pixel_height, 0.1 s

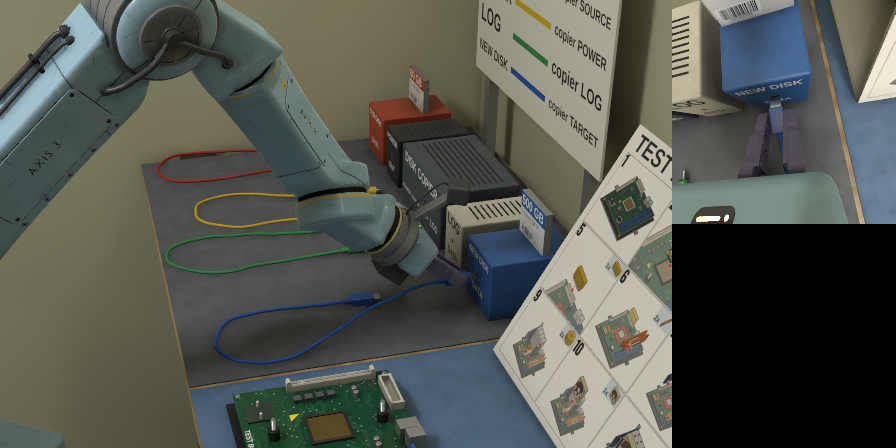R 131 670 1110, 74 65 19, 25 0 -97, 15. Camera 723, -1 47 88, 100 1 0

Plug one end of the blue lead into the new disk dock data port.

R458275052500500500485
